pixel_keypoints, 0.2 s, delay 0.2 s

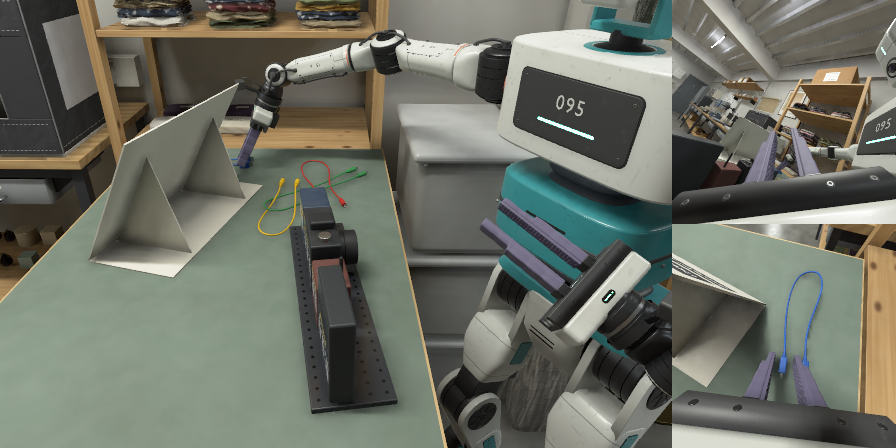R -264 -183 1345, -45 79 41, -10 -50 86, 32. L 212 -7 621, -70 -64 32, 70 -71 10, 26. Base. Camera 549, 1 -86 -51

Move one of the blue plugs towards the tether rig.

R422346500406404510407400490 L740584500 B500500500
